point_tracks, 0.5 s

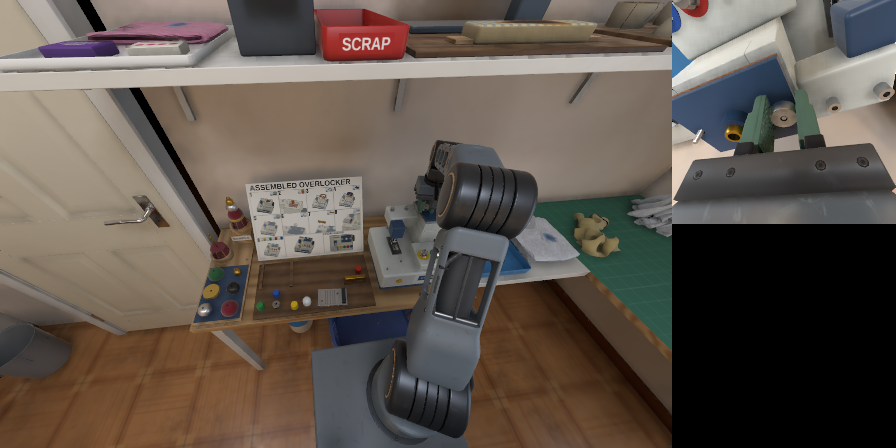R 295 -57 739, 0 68 73, -100 -6 6, 24. Base. Camera 749, 0 -68 -73
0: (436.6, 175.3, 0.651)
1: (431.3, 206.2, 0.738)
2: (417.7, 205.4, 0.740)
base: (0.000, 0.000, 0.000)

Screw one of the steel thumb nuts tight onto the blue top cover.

0: (436.2, 175.1, 0.652)
1: (431.6, 203.4, 0.747)
2: (416.7, 208.0, 0.731)
